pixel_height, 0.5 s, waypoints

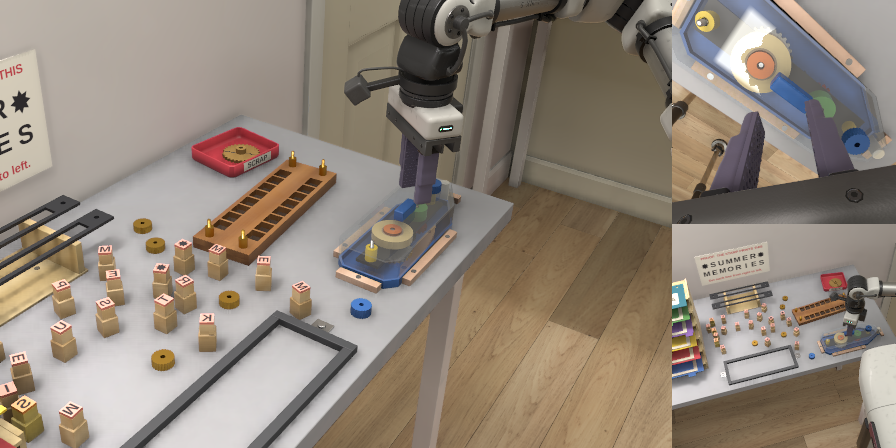R 127 513 917, 0 100 1, -36 -1 93, 33. Camera 602, 3 53 85, 100 -5 0

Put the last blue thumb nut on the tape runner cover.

R382232085499401500500
